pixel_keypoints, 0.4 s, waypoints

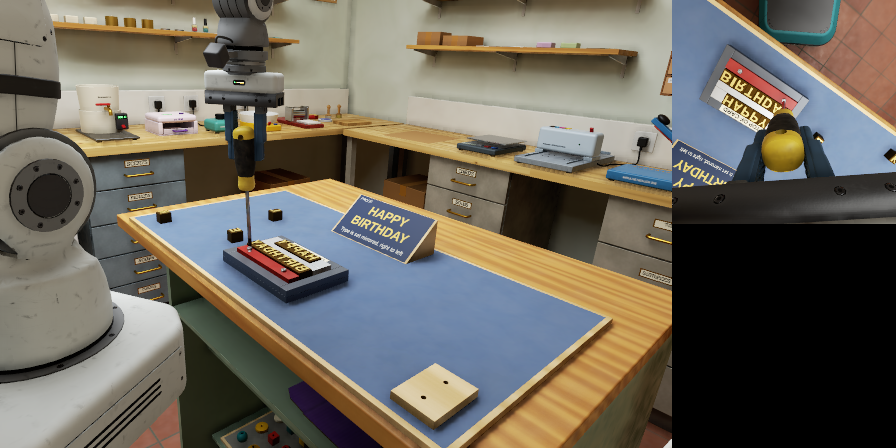R -142 -114 746, -4 94 34, -99 -9 14, 31. Base. Camera 360, 5 -94 -33

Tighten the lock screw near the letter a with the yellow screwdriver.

R411272501424389523401392477 B500500500
